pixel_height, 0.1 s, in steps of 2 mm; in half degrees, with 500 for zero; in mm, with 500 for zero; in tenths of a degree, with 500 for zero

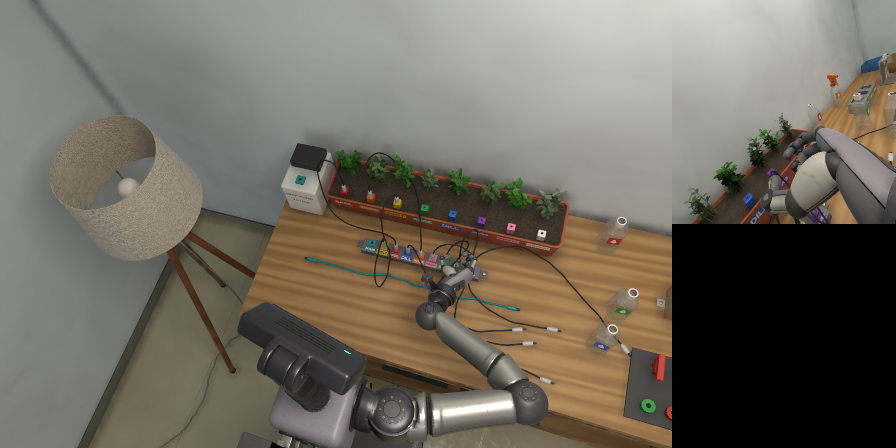R 111 1398 594, -9 29 95, 100 4 8, 15, tips 14 20 91, 14 59 92, 5 36 62, -8 34 55. Base. Camera 2460, -13 89 45, 99 15 0

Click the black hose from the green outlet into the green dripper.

R454252531500500500500t500500500i500500500m500500500r500500500 B499463499
